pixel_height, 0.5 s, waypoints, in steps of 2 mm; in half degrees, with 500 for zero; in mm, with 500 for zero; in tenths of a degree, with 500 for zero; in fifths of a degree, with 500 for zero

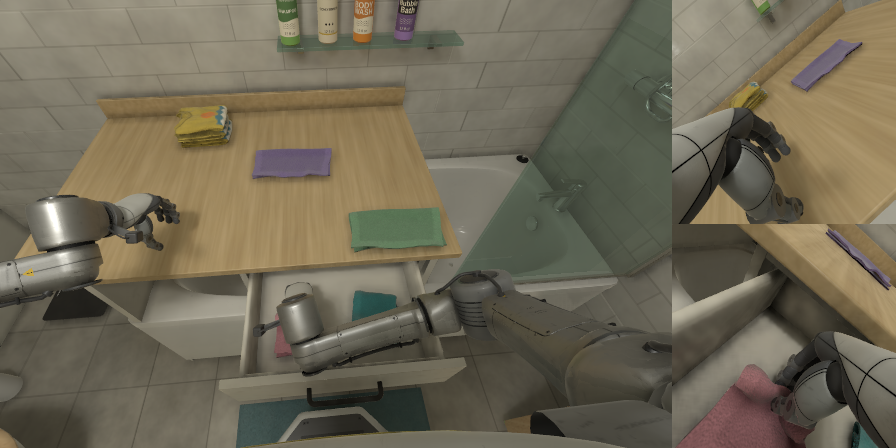R -97 774 297, 2 100 -9, -16 9 98, 3, tips 17 43 134, 25 62 135, 7 62 135, -11 56 132. L -393 562 412, 1 100 9, -8 9 -99, 55, tips 13 -15 134, 25 -87 135, 6 -87 135, -12 -87 131. Base. Head -5 52. Camera 1515, 0 79 61, 100 0 0

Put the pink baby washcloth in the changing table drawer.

R298313364506500502497t501513495i498491497m499496498r500500500 L165231477500500500501t500500500i500500500m500500500r500501500 B500500500
